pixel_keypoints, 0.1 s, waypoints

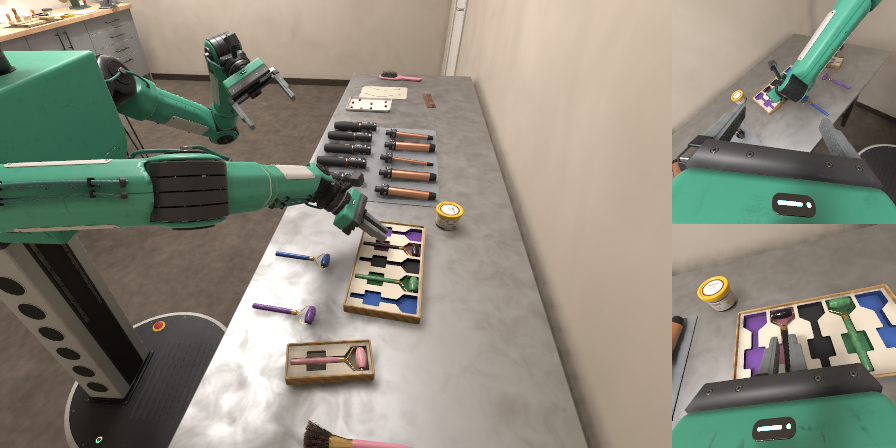R 112 23 883, 79 57 22, -23 61 -75, 15. L -157 -276 874, 60 78 -18, -80 60 -7, 110. Camera 630, -2 -78 -63

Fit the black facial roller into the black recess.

R505473501545508501543521501 L407276500413352501456305500
